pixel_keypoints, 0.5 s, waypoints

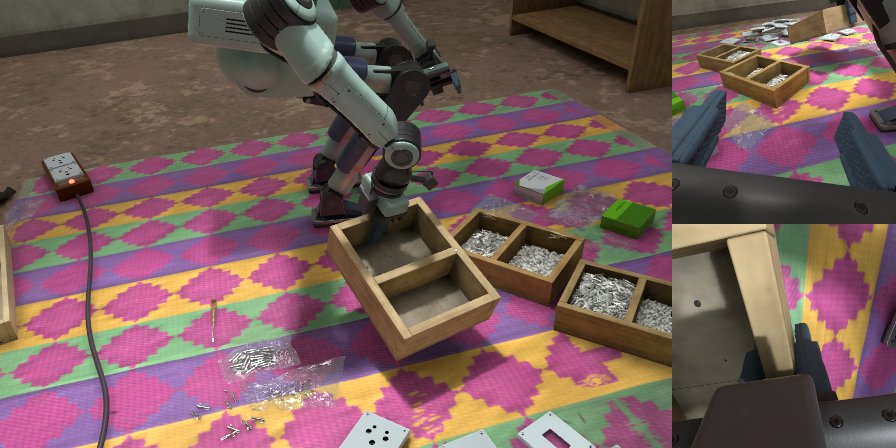R 70 15 1200, -20 68 71, -47 -70 54, 20. L 285 -360 1658, 3 64 -76, -94 27 20, 94. Camera 829, -8 -85 -53

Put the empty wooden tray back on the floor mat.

R565493564563573541557561542 L595275500
